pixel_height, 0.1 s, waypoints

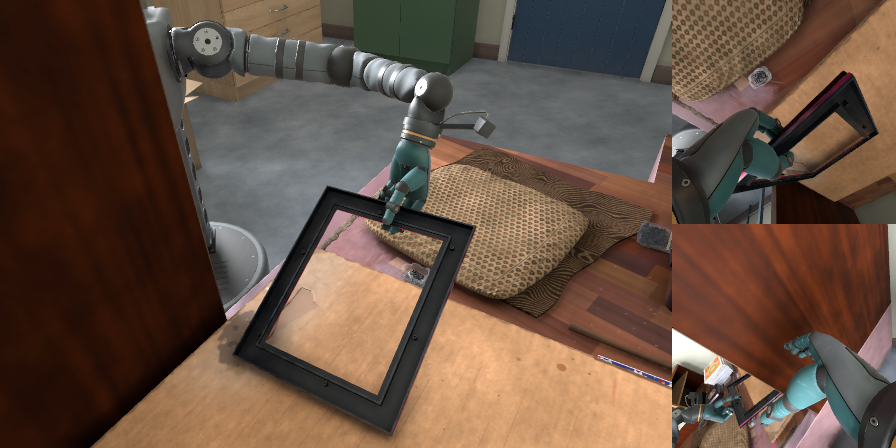R -368 235 624, 93 36 3, -1 11 -99, 96, tips 15 -12 123, 21 106 124, 4 106 125, -13 107 122, -28 104 102. L 66 469 631, -60 37 -71, -24 -93 -28, 7, tips 16 -38 122, 23 -60 124, 6 -59 124, -10 -41 58, -21 -40 53. Camera 667, -3 60 80, 100 5 0

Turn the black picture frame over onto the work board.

R075098432500500500500 L394240142505500496497t500499500i499502500m500502500r500500500l500500499
